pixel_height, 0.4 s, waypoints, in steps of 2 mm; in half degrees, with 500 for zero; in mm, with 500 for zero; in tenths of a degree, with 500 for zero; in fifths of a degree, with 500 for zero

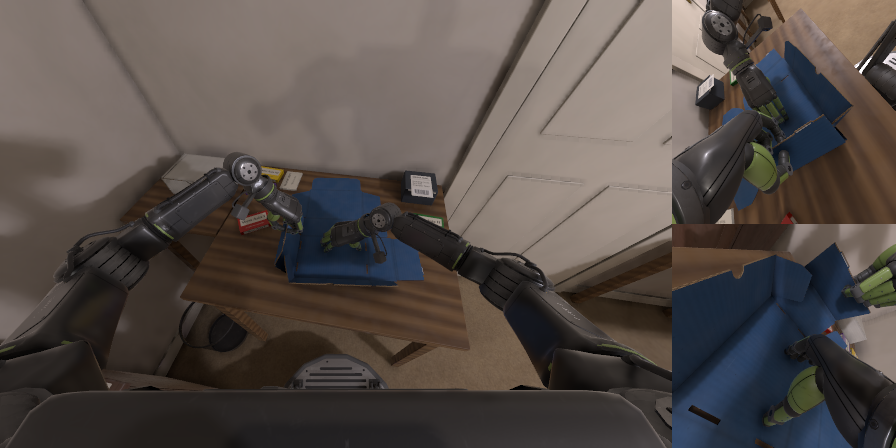R 21 638 391, -2 98 19, -100 -1 -1, 95, tips 12 -9 123, 19 102 125, 3 100 125, -12 102 122, -28 99 105. L -147 528 385, -22 98 1, -98 -22 2, 0, tips 17 -39 106, 21 -54 106, 6 -45 63, -10 -43 56, -22 -42 50. Base. Head 0 52. Camera 1412, 0 79 61, 100 0 0

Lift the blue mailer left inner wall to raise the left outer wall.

R342251380498499498497t503503501i502499501m501499501r500500500l500501499 L270222459499500476508t499511500i496487502m500501503r500500500l501501501
